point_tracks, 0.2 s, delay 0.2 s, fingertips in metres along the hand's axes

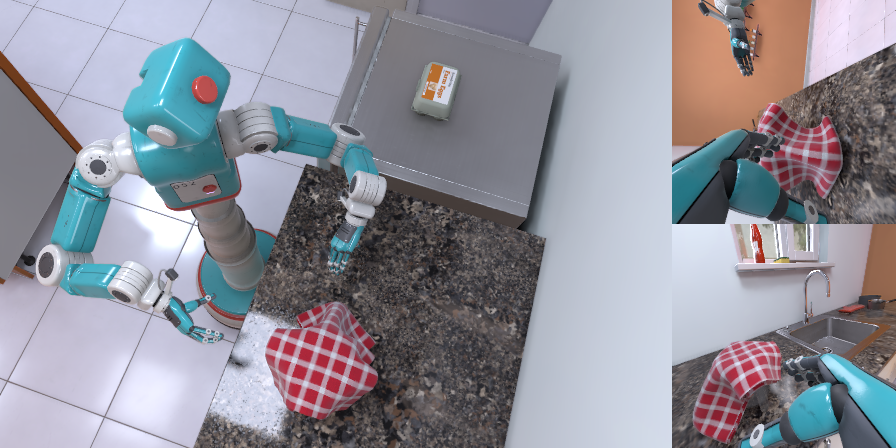R -225 173 996, 82 0 57, 24 91 -34, 63, tips 10 -8 81, 14 69 82, 3 70 83, -8 70 80, -19 69 68. L 18 69 1110, 14 68 72, 70 -58 41, 63, tips 10 8 81, 14 -69 82, 3 -70 83, -8 -70 80, -19 -69 68. Camera 2122, 3 -36 -93
0: (149.0, 322.2, 0.928)
1: (211.0, 294.1, 1.010)
2: (218.1, 337.4, 0.982)
3 thumb: (0.010, -0.008, 0.081)
4 index: (0.014, 0.069, 0.082)
5 middle: (0.003, 0.070, 0.083)
6 ring: (-0.008, 0.070, 0.080)
7 little: (-0.019, 0.069, 0.068)
10: (335.8, 216.5, 1.023)
11: (357.4, 244.1, 1.127)
12: (329.5, 268.5, 1.093)
13 thumb: (0.010, 0.008, 0.081)
14 index: (0.014, -0.069, 0.082)
15 middle: (0.003, -0.070, 0.083)
16 ring: (-0.008, -0.070, 0.080)
17 little: (-0.019, -0.069, 0.068)

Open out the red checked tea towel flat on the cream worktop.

0: (144.1, 321.8, 0.973)
1: (207.6, 287.4, 1.008)
2: (213.9, 330.8, 0.980)
10: (333.8, 220.6, 1.054)
11: (356.6, 261.8, 1.133)
12: (319.0, 271.8, 1.115)
